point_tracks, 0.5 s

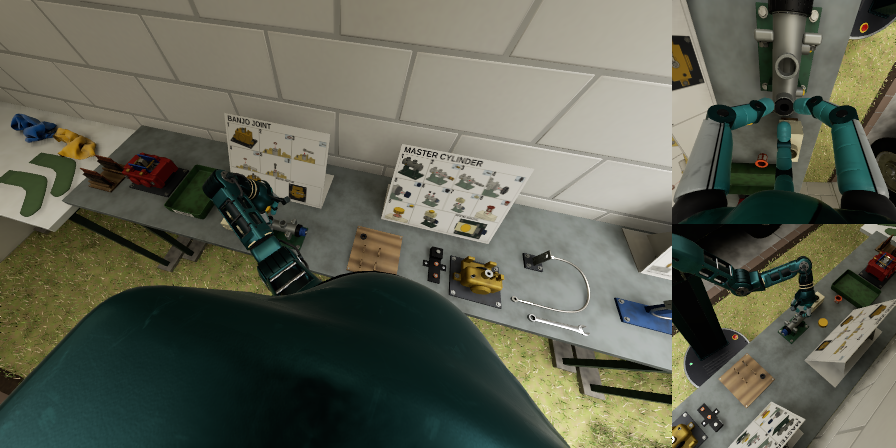R -239 -29 786, 0 48 88, -67 65 -36, 28, tips 0 -22 153, 19 11 152, -19 11 153. Base. Camera 801, 0 -49 -87
0: (256.4, 194.4, 0.681)
1: (272.1, 210.5, 0.795)
2: (261.5, 219.2, 0.778)
3: (0.000, -0.022, 0.153)
4: (0.019, 0.011, 0.152)
5: (-0.019, 0.011, 0.153)
base: (0.000, 0.000, 0.000)

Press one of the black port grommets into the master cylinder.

0: (256.4, 194.4, 0.681)
1: (270.2, 212.1, 0.792)
2: (263.5, 217.6, 0.781)
3: (0.000, -0.013, 0.153)
4: (0.012, 0.007, 0.152)
5: (-0.010, 0.006, 0.152)
